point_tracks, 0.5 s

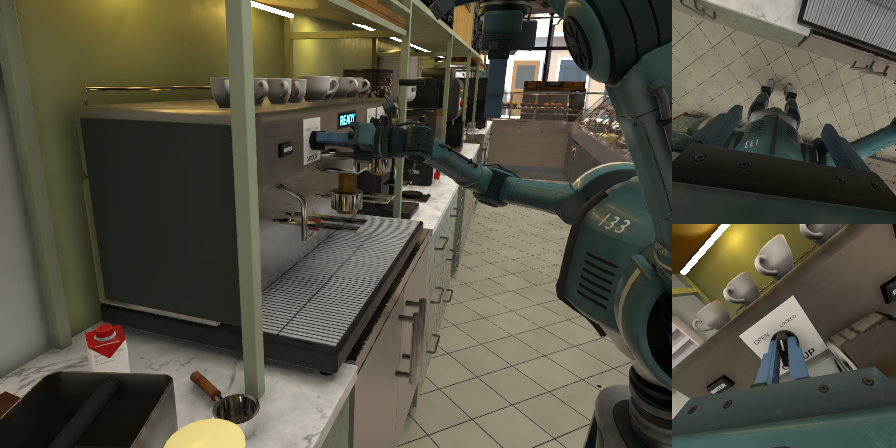R -27 -186 1028, -94 -10 32, 31 13 94, 12. L 227 -170 680, -1 96 29, 30 -27 91, 110. Camera 550, 1 -96 -29
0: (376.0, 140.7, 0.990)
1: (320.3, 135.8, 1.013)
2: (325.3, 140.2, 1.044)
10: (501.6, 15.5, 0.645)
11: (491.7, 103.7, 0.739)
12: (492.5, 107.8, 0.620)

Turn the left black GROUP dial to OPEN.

0: (376.0, 141.0, 0.990)
1: (321.5, 141.0, 1.023)
2: (324.4, 135.6, 1.036)
10: (501.7, 15.5, 0.645)
11: (491.8, 103.7, 0.739)
12: (492.5, 107.8, 0.620)
